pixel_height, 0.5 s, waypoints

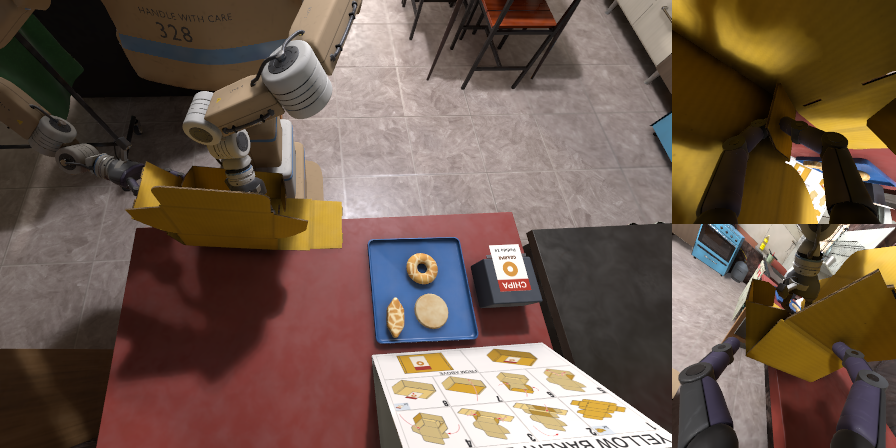R -370 710 377, 96 11 -25, -13 -62 -78, 110, tips 0 -61 146, 0 66 145. L -149 745 273, 21 81 -55, 68 29 67, 0, tips 0 2 142, 0 -10 147. Base. Camera 800, 4 93 37, 100 -5 0

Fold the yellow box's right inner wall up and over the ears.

R174186088501500500492t500501500i500493502 L260232044503501501500t500483491i500537477 B500500500
